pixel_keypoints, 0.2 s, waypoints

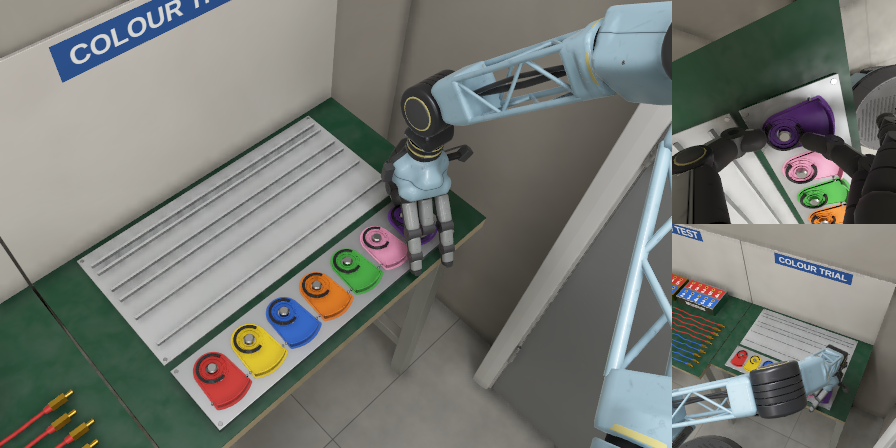R 127 -17 1177, -9 59 80, 34 77 -54, 41, tips 0 -33 158, 30 118 162, 0 31 160, -30 118 162. Camera 951, 6 -58 -81

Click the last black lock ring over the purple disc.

R579420498562469495572498501t500502500i500500500m500498500r500499501
